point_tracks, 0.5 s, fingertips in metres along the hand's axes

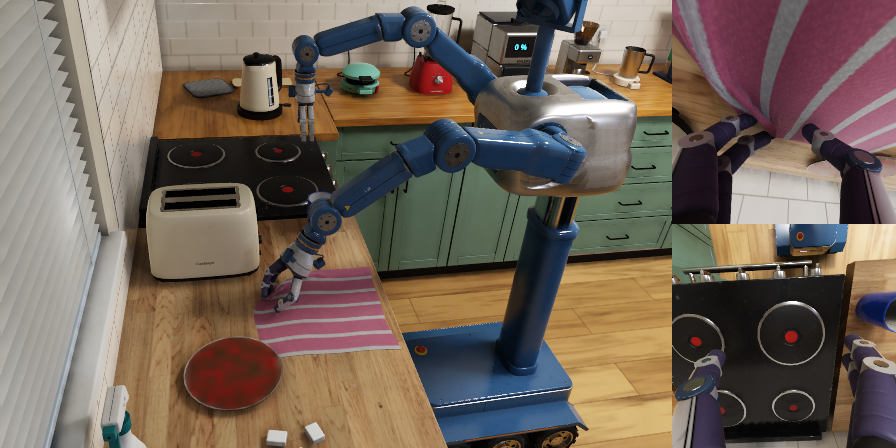R -96 -286 1772, -5 84 54, 19 54 -82, 126, tips 0 -75 146, 12 74 147, -12 74 147. L -147 175 1395, -52 82 25, 51 53 -68, 41, tips 0 29 146, 12 -37 147, -12 -22 147. Camera 931, 5 -84 -54
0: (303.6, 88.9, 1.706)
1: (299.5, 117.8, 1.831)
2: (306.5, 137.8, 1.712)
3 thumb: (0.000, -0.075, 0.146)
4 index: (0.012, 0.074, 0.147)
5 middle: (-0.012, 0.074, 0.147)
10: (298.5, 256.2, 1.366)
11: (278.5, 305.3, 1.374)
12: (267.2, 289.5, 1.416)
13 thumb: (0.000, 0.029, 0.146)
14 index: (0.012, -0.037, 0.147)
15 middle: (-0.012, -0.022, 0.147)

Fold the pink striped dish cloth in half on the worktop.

0: (303.4, 89.1, 1.706)
1: (299.3, 118.0, 1.831)
2: (306.3, 138.1, 1.711)
10: (297.5, 258.1, 1.369)
11: (275.9, 304.1, 1.388)
12: (268.0, 291.9, 1.418)
13 thumb: (0.000, 0.017, 0.144)
14 index: (0.012, -0.027, 0.146)
15 middle: (-0.012, -0.016, 0.145)
